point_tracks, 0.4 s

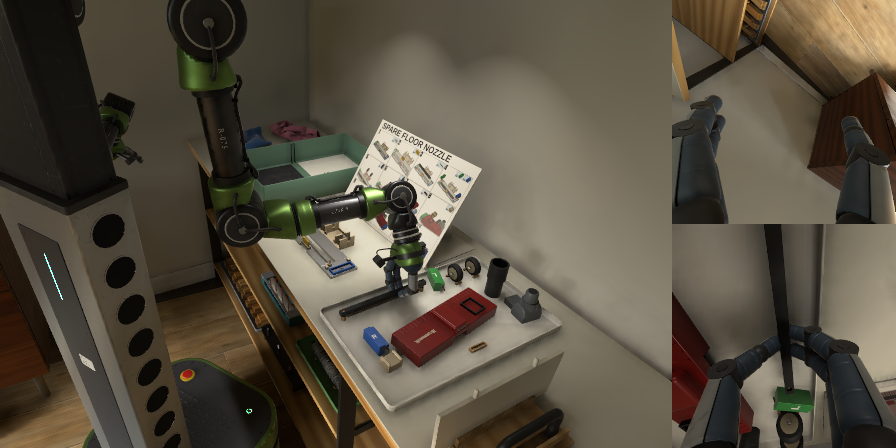R 154 159 1093, -7 80 60, -47 -56 68, 5, tips 0 -11 144, 12 11 147, -12 11 146. L -681 -162 1420, -15 49 86, -53 69 -49, 126, tips 0 75 145, 12 -74 147, -12 -74 147. Base. Camera 1529, 2 -85 -53
0: (406.6, 251.1, 1.021)
1: (401.4, 292.2, 1.085)
2: (395.5, 285.3, 1.102)
3: (0.000, -0.011, 0.144)
4: (0.012, 0.011, 0.147)
5: (-0.012, 0.011, 0.146)
10: (107.8, 147.1, 1.317)
11: (100.2, 186.5, 1.384)
12: (135.9, 157.1, 1.456)
13: (0.000, 0.075, 0.145)
14: (0.012, -0.074, 0.147)
15: (-0.012, -0.074, 0.147)
base: (0.000, 0.000, 0.000)

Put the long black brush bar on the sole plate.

0: (403.4, 235.0, 1.011)
1: (397.8, 276.7, 1.076)
2: (392.6, 271.5, 1.089)
3: (0.000, 0.018, 0.126)
4: (0.012, -0.015, 0.132)
5: (-0.012, -0.013, 0.133)
10: (107.7, 147.1, 1.317)
11: (100.2, 186.5, 1.384)
12: (135.9, 157.0, 1.456)
